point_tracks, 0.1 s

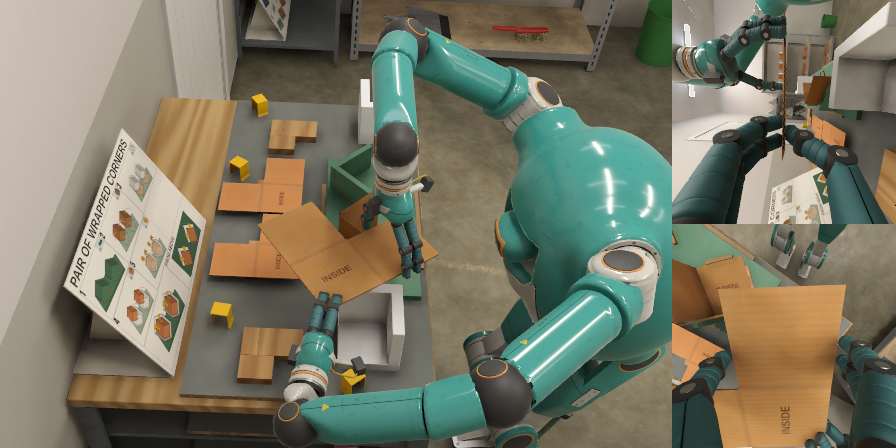R 96 37 1346, 0 70 72, 56 59 -58, 119, tips 0 -68 146, 12 68 148, -12 67 148. L -9 136 1267, 21 -69 69, -4 70 71, 0, tips 0 7 144, 12 -7 146, -12 -7 145. Base. Camera 1228, 4 -70 -71
0: (391.4, 195.7, 1.260)
1: (365.5, 220.9, 1.386)
2: (411.3, 267.5, 1.306)
3: (0.000, -0.068, 0.146)
4: (0.012, 0.068, 0.148)
5: (-0.012, 0.067, 0.148)
10: (313.6, 360.1, 1.185)
11: (329.6, 306.2, 1.275)
12: (330.0, 298.9, 1.260)
13: (0.000, 0.007, 0.144)
14: (0.012, -0.007, 0.146)
15: (-0.012, -0.007, 0.145)
base: (0.000, 0.000, 0.000)

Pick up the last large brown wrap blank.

0: (392.5, 186.9, 1.245)
1: (365.2, 212.1, 1.373)
2: (413.7, 261.0, 1.289)
3: (0.000, -0.073, 0.146)
4: (0.012, 0.070, 0.148)
5: (-0.012, 0.071, 0.148)
10: (313.6, 360.1, 1.184)
11: (329.6, 306.3, 1.275)
12: (330.0, 299.0, 1.260)
13: (0.000, -0.023, 0.124)
14: (0.012, 0.018, 0.132)
15: (-0.012, 0.017, 0.133)
